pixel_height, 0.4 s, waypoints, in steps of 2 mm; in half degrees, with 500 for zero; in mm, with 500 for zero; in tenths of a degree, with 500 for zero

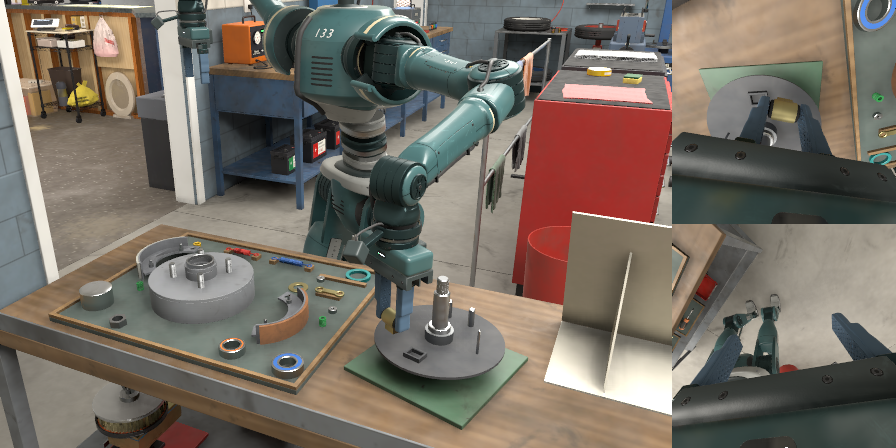R -358 256 1597, 0 100 0, -51 0 86, 110. L 83 473 777, 0 100 0, -54 0 84, 35. Base. Camera 1444, 0 39 92, 100 0 0

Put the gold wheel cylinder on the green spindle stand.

R196074594 L417321486500467499465
